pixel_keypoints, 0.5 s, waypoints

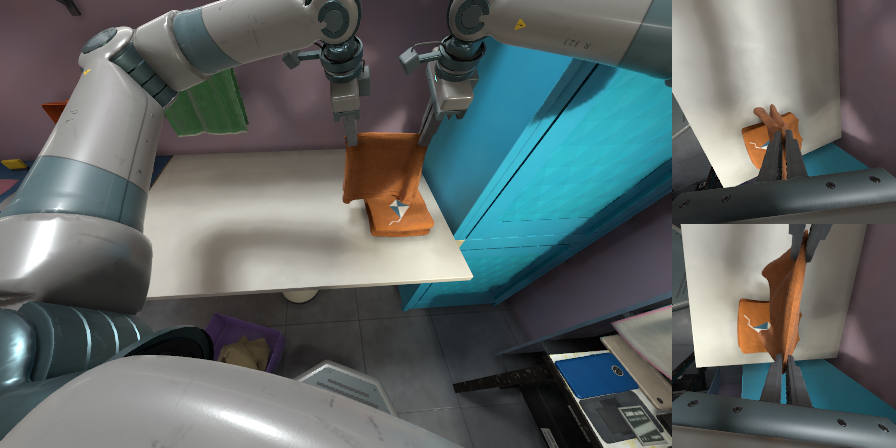R 212 -208 539, 7 35 93, -1 -94 35, 8. L 39 -207 538, 16 34 93, -1 -94 35, 7. Base. Head 18 50. Camera 569, 0 -64 -77

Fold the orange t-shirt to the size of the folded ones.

R559316457551393457552383456 L462310496480376486478385488 B500500500
